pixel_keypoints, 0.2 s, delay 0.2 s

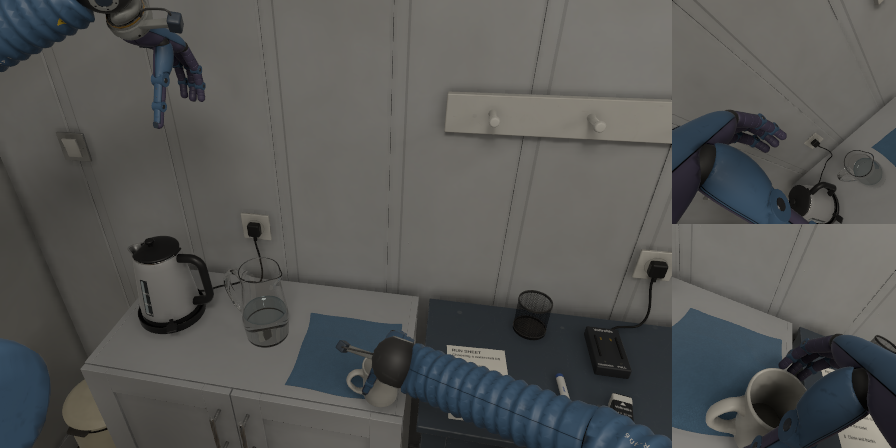R 92 317 1091, -23 66 71, 48 -56 67, 99, tips 15 -14 143, 23 100 143, 6 101 142, -10 103 137. L -269 -200 854, 3 84 54, -22 53 -82, 116, tips 15 27 139, 23 -111 142, 6 -111 142, -10 -112 137. Camera 949, -3 -84 -54

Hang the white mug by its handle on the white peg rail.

R558681506528755504553690508t500494499i500503499m500501500r500500500 L328217501323348501361307501
